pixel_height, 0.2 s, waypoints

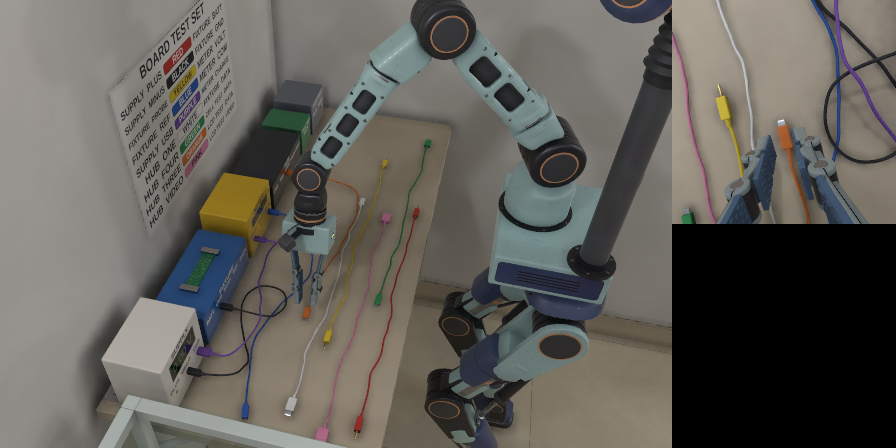R -62 1016 873, -6 97 -23, -97 0 26, 21. Base. Camera 1074, 0 68 73, 100 0 0

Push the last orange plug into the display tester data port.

R306300033500501500500 B500500500
